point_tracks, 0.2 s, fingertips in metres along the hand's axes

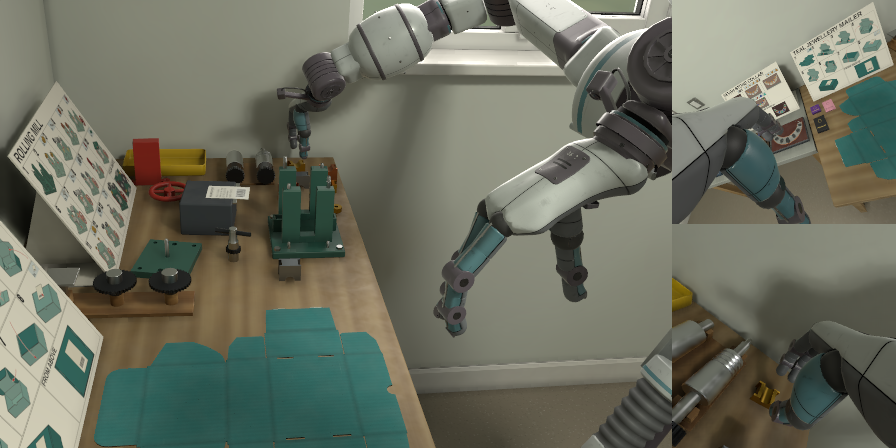R -89 -198 1848, -6 87 49, -25 -49 83, 40, tips 21 28 153, 34 88 155, 9 88 154. L 176 72 712, -5 88 47, 94 -12 33, 119, tips 21 13 152, 30 -130 154, 6 -130 154. Base. Camera 758, 5 -88 -47
0: (301.6, 100.6, 1.789)
1: (302.6, 150.2, 1.823)
2: (297.6, 140.7, 1.873)
3 thumb: (0.021, 0.028, 0.153)
4 index: (0.034, 0.088, 0.155)
5 middle: (0.009, 0.088, 0.154)
10: (536.3, 185.1, 0.656)
11: (572.9, 285.8, 0.734)
12: (451.3, 307.0, 0.689)
13 thumb: (0.021, 0.013, 0.152)
14 index: (0.030, -0.130, 0.154)
15 middle: (0.006, -0.130, 0.154)
base: (0.000, 0.000, 0.000)

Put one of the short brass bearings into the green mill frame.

0: (300.2, 104.2, 1.792)
1: (301.2, 153.6, 1.826)
2: (296.3, 144.0, 1.876)
5 middle: (0.009, 0.088, 0.155)
10: (536.2, 185.1, 0.656)
11: (572.8, 285.8, 0.734)
12: (451.3, 307.1, 0.689)
